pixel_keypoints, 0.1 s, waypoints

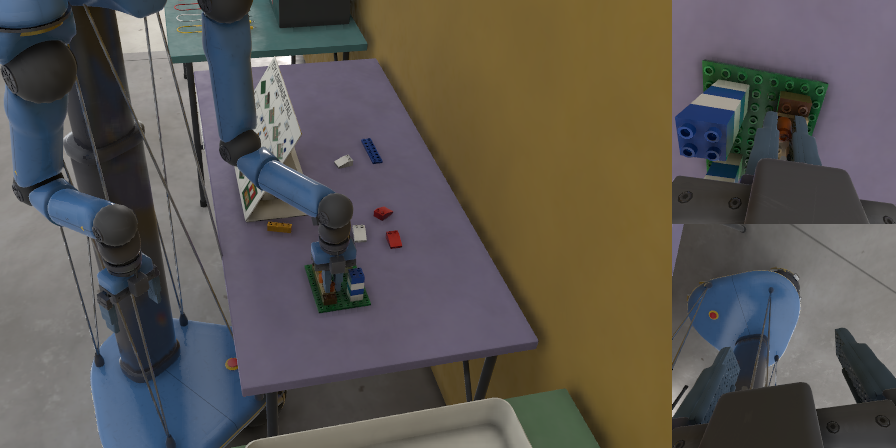R -403 172 1380, -4 76 65, -62 49 -62, 94. L -9 142 1622, -4 76 65, -97 13 -21, 14. Base. Camera 1969, 4 -76 -65

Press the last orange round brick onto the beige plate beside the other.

R289562500 L497533500486591500504587501 B500500500
